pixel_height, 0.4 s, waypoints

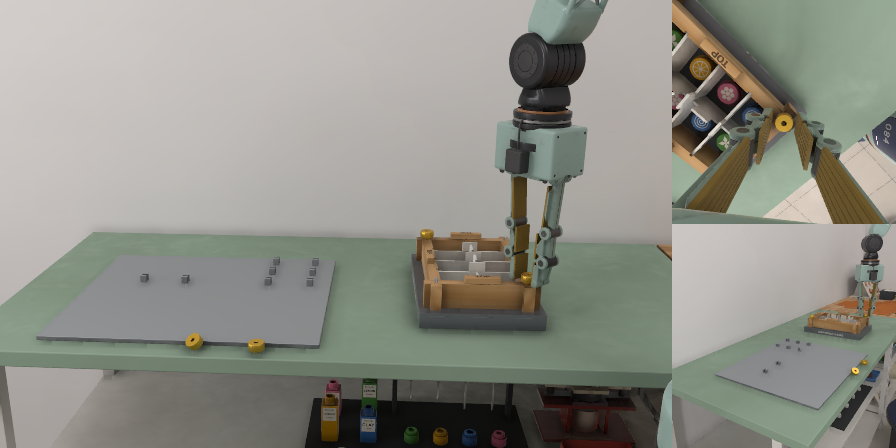R 323 428 1165, 0 100 0, 57 0 -82, 35. Base. Camera 530, 0 29 96, 100 0 0

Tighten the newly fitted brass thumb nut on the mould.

R529267102500493500465
